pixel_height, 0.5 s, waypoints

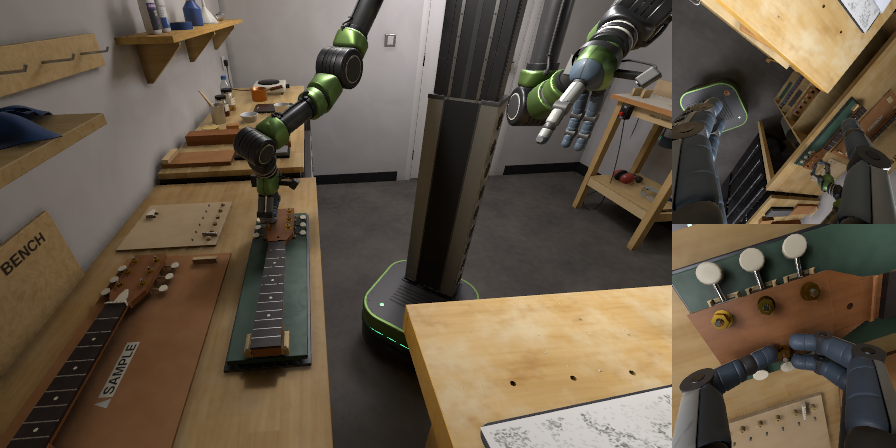R -189 507 778, -1 99 -14, -10 -14 -98, 12, tips 0 -15 129, 12 14 130, -12 14 130. L 397 208 573, -24 96 -17, -78 -29 -56, 126, tips 0 75 145, 12 -74 147, -12 -74 147. Base. Camera 557, -1 56 83, 100 2 0

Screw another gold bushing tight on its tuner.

R272219050499466500488t500507500i500493500m500493500 L560138348500500499500 B500500500
